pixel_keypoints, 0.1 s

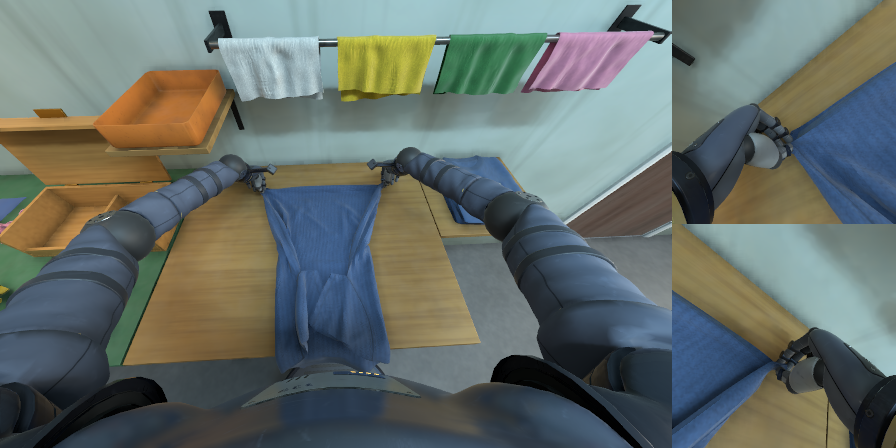R 189 -153 859, 0 58 81, -5 -81 58, 0, tips 16 44 122, 21 57 125, 4 56 124, -12 53 122, -27 55 109. L -280 -129 844, 0 58 81, 5 81 -58, 0, tips 16 -43 123, 21 -57 125, 4 -54 125, -12 -50 122, -28 -53 109. Base. Head -3 54. Camera 1444, 0 -58 -81

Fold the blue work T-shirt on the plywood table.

R554403507548445502547437510t501509497i499492497m500499499r500500500l500501500 L417412507425454502427445510t500488495i499509497m501502499r500500500l500499500 B500500500 E500500
